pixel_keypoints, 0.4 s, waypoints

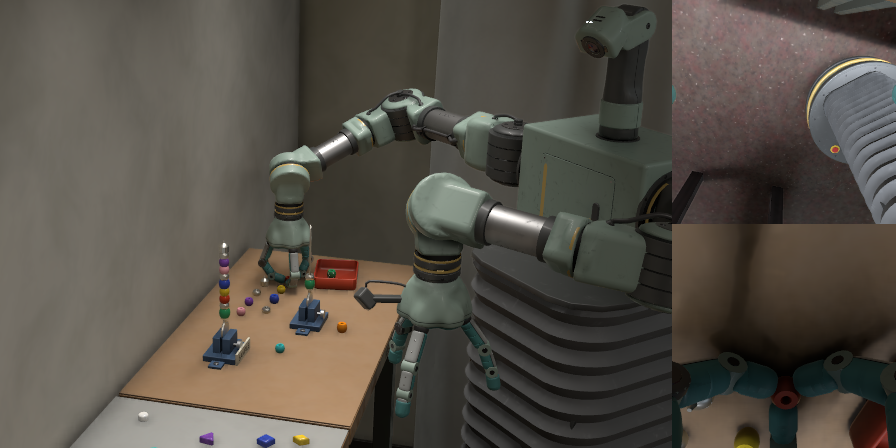R -100 125 2156, -2 94 33, 97 10 -22, 13, tips 0 -13 131, 13 8 132, -13 7 132. L 123 204 1349, -2 94 34, -51 -30 81, 142, tips 0 82 147, 71 -41 147, -71 -41 147. Base. Camera 844, 2 -94 -34

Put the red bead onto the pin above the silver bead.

R452497497447577497456579498t500510493i485491488m516491487 L598605500559693500630771500 B500500500
